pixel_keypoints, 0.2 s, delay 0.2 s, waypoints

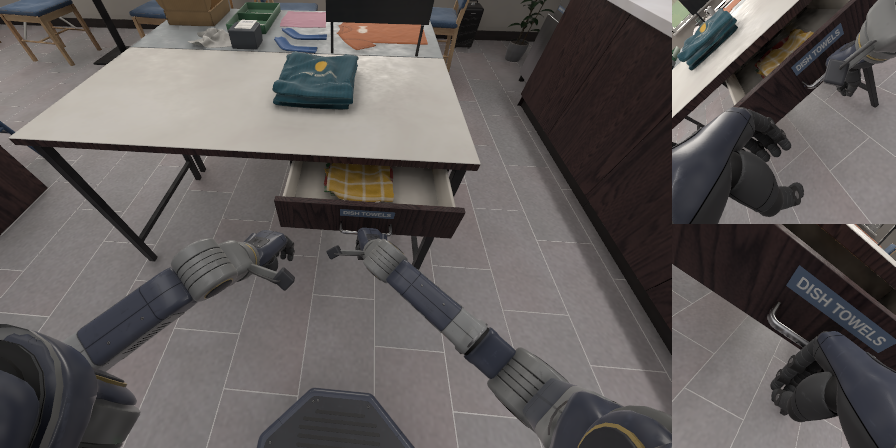R 68 86 795, -10 53 84, 5 -84 53, 0, tips 15 41 124, 21 51 126, 4 48 125, -13 51 122, -28 53 110. L -119 95 620, 9 57 81, -28 80 -53, 40, tips 15 -19 124, 21 -75 125, 4 -75 125, -13 -75 122, -28 -77 110. Base. Head 5 52. Camera 1330, 0 -62 -79

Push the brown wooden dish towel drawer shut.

R532493536524530531524521531t501503499i500498499m500501500r500500500l500500500 L430519500t500500500i500500500m500500500r500500500l500500500 B501500500
